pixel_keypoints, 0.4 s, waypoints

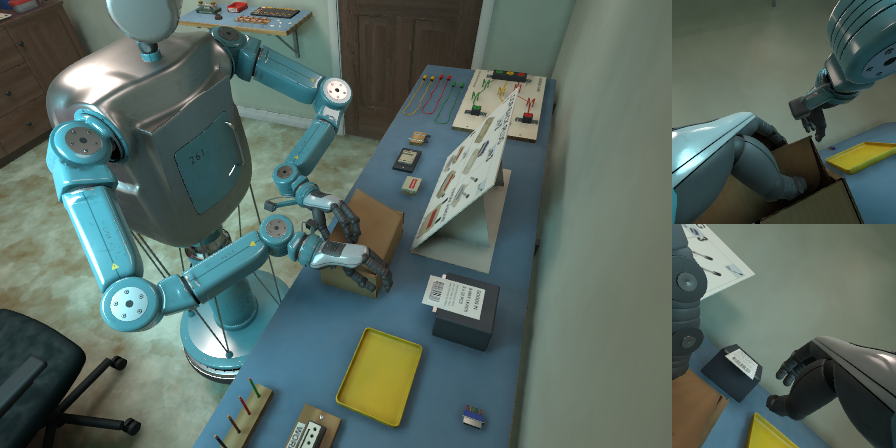R 84 120 804, 64 69 34, 67 -27 -69, 25, tips 15 27 124, 21 67 125, 4 67 125. L 16 39 911, 40 91 -6, -63 32 71, 39, tips 17 -17 124, 21 -69 125, 4 -72 126. Base. Camera 783, -6 -70 -71

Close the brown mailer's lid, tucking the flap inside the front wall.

R503527502532591503550584498t500499500i500500500m500501500 L491446481493525499515520500t500501500i500499500m500499499 B500500500
